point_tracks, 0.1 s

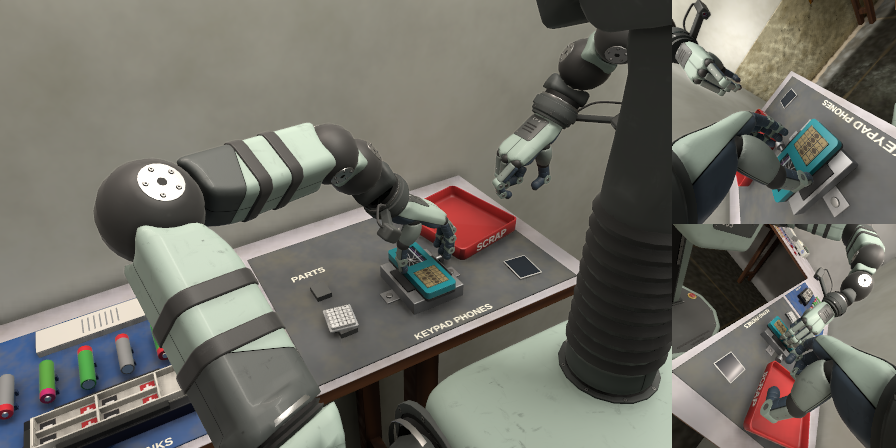R 277 -44 835, 7 82 57, -91 29 -31, 24, tips 13 14 91, 13 65 91, 5 36 62, -8 34 56. L 130 51 815, 8 82 56, -90 30 -30, 59, tips 13 -4 105, 18 -75 105, 3 -75 105, -10 -76 102. Base. Camera 569, -8 -82 -57
0: (530.0, 119.7, 0.767)
1: (531.4, 189.7, 0.842)
2: (507.7, 197.7, 0.828)
3: (0.013, 0.014, 0.091)
4: (0.013, 0.065, 0.091)
5: (0.005, 0.036, 0.062)
6: (-0.008, 0.034, 0.056)
10: (424.2, 187.1, 0.748)
11: (400.4, 266.2, 0.803)
12: (446.4, 249.2, 0.827)
13: (0.013, -0.004, 0.105)
14: (0.018, -0.075, 0.105)
15: (0.003, -0.075, 0.105)
16: (-0.010, -0.076, 0.102)
base: (0.000, 0.000, 0.000)

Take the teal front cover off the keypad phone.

0: (529.9, 119.7, 0.767)
1: (531.3, 189.7, 0.842)
2: (507.6, 197.7, 0.828)
6: (-0.008, 0.034, 0.055)
10: (424.2, 187.4, 0.746)
11: (400.2, 266.7, 0.801)
12: (446.6, 249.5, 0.826)
13: (0.013, -0.003, 0.105)
